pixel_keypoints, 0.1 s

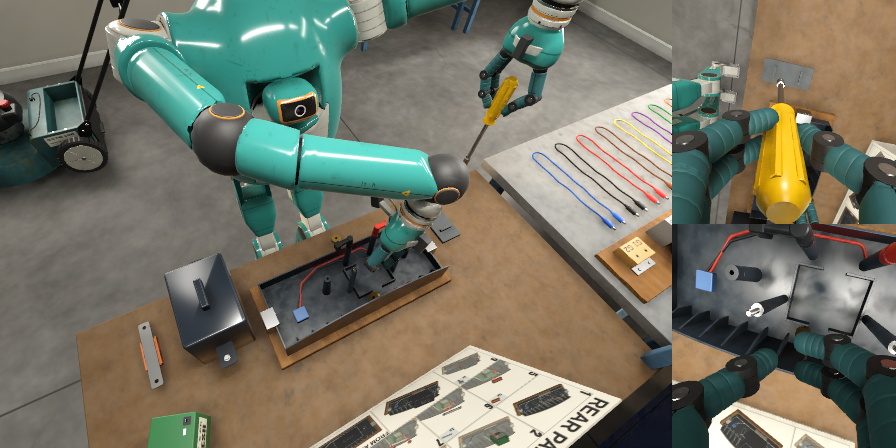R 83 76 648, -28 59 75, 70 -42 59, 11, tips 0 -13 143, 12 15 145, -12 15 145. L 307 -225 627, -6 55 83, 61 68 -41, 13, tips 0 16 145, 12 -12 145, -12 -16 146. Base. Camera 742, 6 -55 -83

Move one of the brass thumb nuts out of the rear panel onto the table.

R569510536536569527543559523t500508497i500493498m500493498 L698223500666323504658315496t500481491i500512495m500519492 B500500500
